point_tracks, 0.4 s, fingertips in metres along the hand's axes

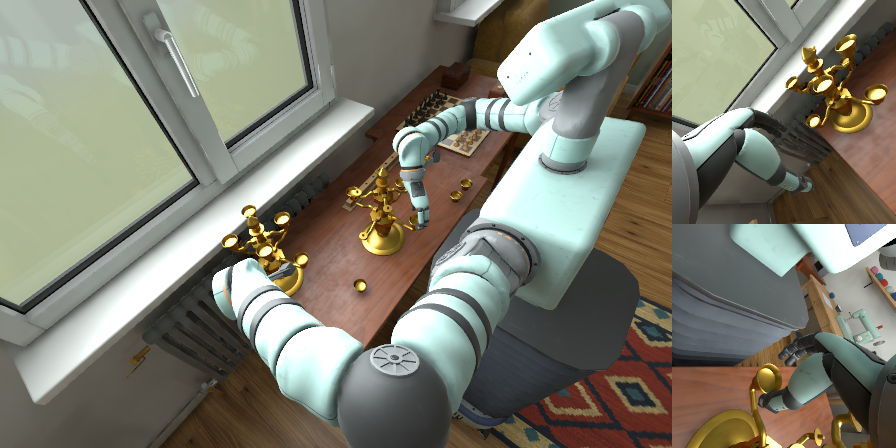R 227 -21 901, 6 60 80, 13 79 -60, 53, tips 13 6 104, 20 72 105, 5 72 105. L -182 150 666, 12 61 79, 76 46 -47, 70, tips 12 2 105, 20 -80 105, 5 -80 105. Base. Camera 909, -11 -61 -79
0: (422.7, 186.0, 0.805)
1: (412.5, 205.9, 0.923)
2: (419.9, 225.9, 0.879)
3 thumb: (0.013, 0.006, 0.104)
4 index: (0.020, 0.072, 0.105)
5 middle: (0.005, 0.072, 0.105)
10: (224.9, 266.6, 0.572)
11: (261.5, 308.1, 0.645)
12: (234.1, 283.7, 0.687)
13 thumb: (0.012, 0.002, 0.105)
14 index: (0.020, -0.080, 0.105)
15 middle: (0.005, -0.080, 0.105)
base: (0.000, 0.000, 0.000)

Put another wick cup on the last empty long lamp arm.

0: (422.8, 184.7, 0.801)
1: (412.5, 204.9, 0.919)
2: (420.0, 225.0, 0.875)
4 index: (0.020, 0.071, 0.105)
5 middle: (0.005, 0.071, 0.105)
10: (225.0, 266.5, 0.572)
11: (261.6, 308.1, 0.645)
12: (234.0, 283.6, 0.688)
13 thumb: (0.013, 0.003, 0.105)
14 index: (0.020, -0.081, 0.105)
15 middle: (0.005, -0.081, 0.105)
